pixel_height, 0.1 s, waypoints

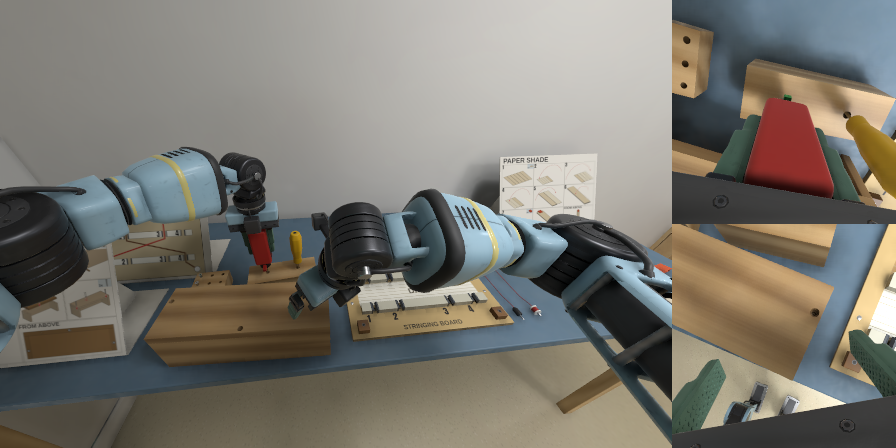R -29 359 278, -27 90 33, 76 0 65, 110. L -195 386 446, 0 100 0, 98 0 21, 42. Base. Camera 547, 0 57 82, 100 0 0

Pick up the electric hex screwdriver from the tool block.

R320293189500500500500 L258238190501501500490 B499500500
